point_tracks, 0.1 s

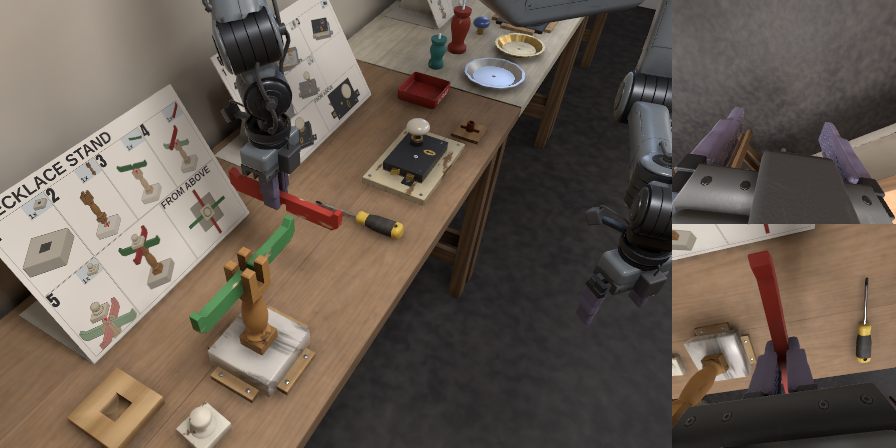R -102 -46 956, 1 71 71, 51 -61 60, 13. L 452 133 924, 0 71 70, -95 23 -23, 94. Base. Camera 1580, 0 -71 -70
0: (268.4, 138.3, 0.871)
1: (269.1, 201.6, 0.946)
2: (280.5, 190.1, 0.966)
10: (638.5, 255.1, 0.839)
11: (581.5, 313.5, 0.911)
12: (639.5, 295.1, 0.937)
base: (0.000, 0.000, 0.000)

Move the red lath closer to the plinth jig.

0: (266.7, 157.7, 0.917)
1: (268.5, 215.4, 0.994)
2: (277.0, 206.7, 1.010)
10: (638.5, 255.2, 0.839)
11: (581.6, 313.7, 0.911)
12: (639.6, 295.2, 0.937)
